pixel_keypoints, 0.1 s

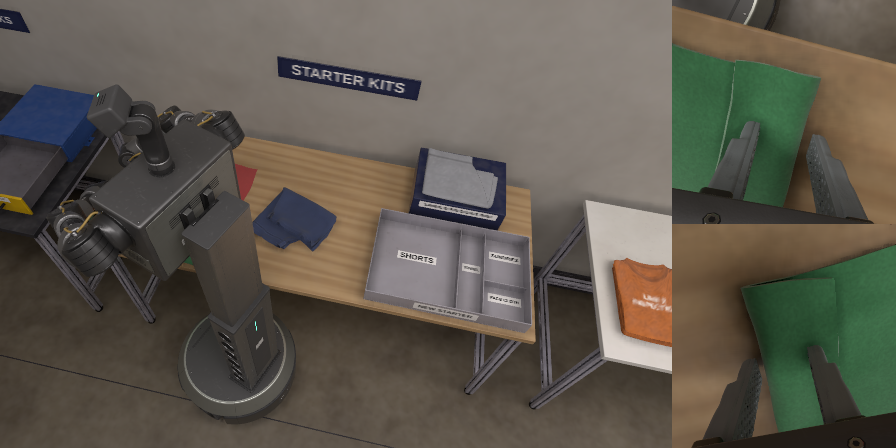R -770 -77 2050, 4 60 80, 98 14 -15, 38. L -810 56 1953, 3 59 80, -98 -14 14, 38. Base. Camera 1681, 5 -58 -81

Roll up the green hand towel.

R309445501313471501326474501 L289493501294517501307521501 B500500500
